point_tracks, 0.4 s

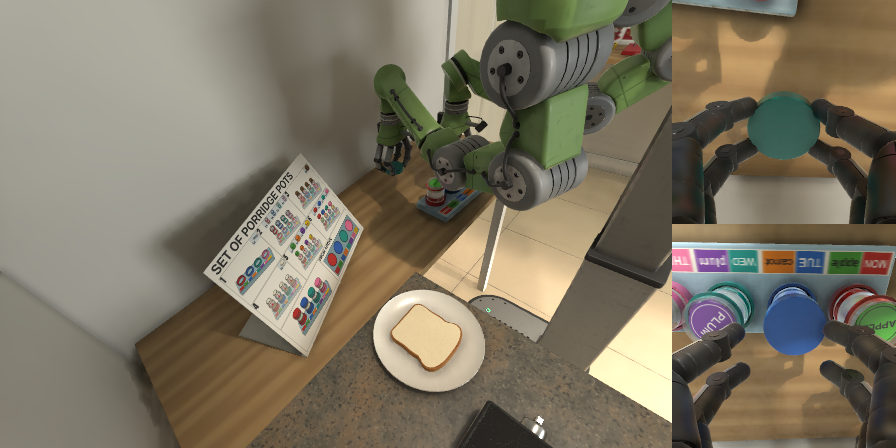R 351 -200 944, 17 72 67, -73 55 -41, 60, tips 18 -38 147, 18 38 147, -18 38 147, -18 -37 146. L 181 -182 972, 17 73 67, -70 56 -43, 40, tips 19 27 146, 18 -28 146, -18 -28 146, -18 27 146. Base. Camera 673, -17 -72 -67
0: (454.0, 119.8, 0.864)
1: (457.9, 151.2, 0.961)
2: (442.8, 163.3, 0.928)
3: (0.018, -0.038, 0.147)
4: (0.018, 0.038, 0.147)
5: (-0.018, 0.038, 0.147)
6: (-0.018, -0.037, 0.146)
10: (390.9, 129.4, 0.892)
11: (386.9, 169.6, 0.959)
12: (398.8, 160.4, 0.984)
13: (0.019, 0.027, 0.146)
14: (0.018, -0.028, 0.146)
15: (-0.018, -0.028, 0.146)
16: (-0.018, 0.027, 0.146)
base: (0.000, 0.000, 0.000)

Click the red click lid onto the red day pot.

0: (450.8, 107.6, 0.930)
1: (457.9, 139.0, 1.019)
2: (438.2, 148.0, 1.001)
6: (-0.018, -0.037, 0.147)
10: (407.6, 124.9, 0.889)
11: (403.9, 164.4, 0.959)
12: (412.5, 157.5, 0.978)
13: (0.017, 0.001, 0.136)
14: (0.020, 0.009, 0.130)
15: (-0.016, 0.009, 0.130)
16: (-0.016, -0.009, 0.131)
